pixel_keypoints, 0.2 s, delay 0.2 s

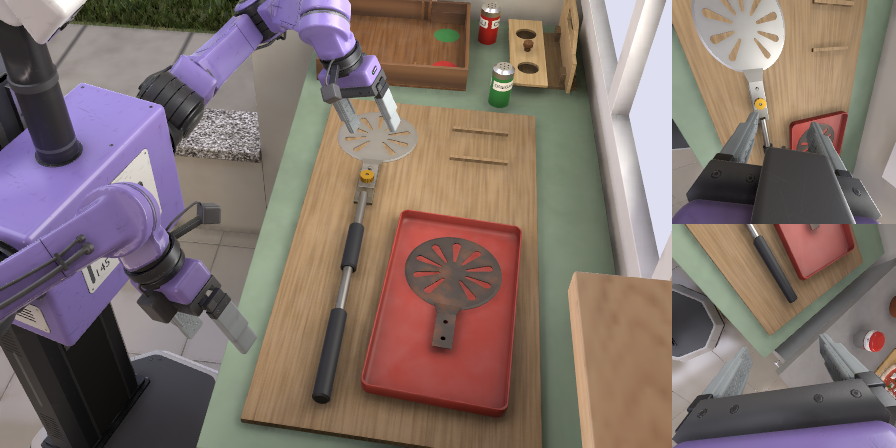R -152 137 971, 43 69 59, 76 8 -65, 94. L 63 -176 1321, 39 68 62, 83 3 -55, 70. Camera 969, -1 -71 -71

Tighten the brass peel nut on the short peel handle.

done
